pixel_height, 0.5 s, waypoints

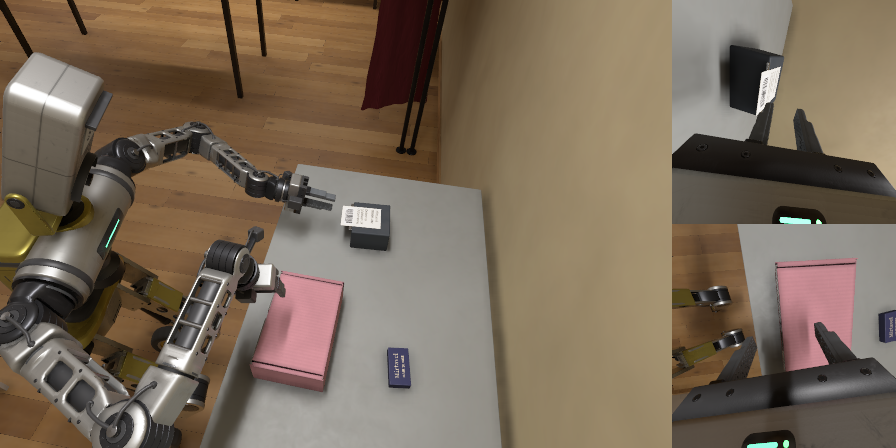R -137 792 462, 15 96 25, 99 -14 -5, 81. L 11 852 791, 97 21 -9, 21 -98 -2, 30. Base. Camera 977, 3 77 64, 100 -3 0

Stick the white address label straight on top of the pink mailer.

R260291185 L325210088500500499500 B500500500
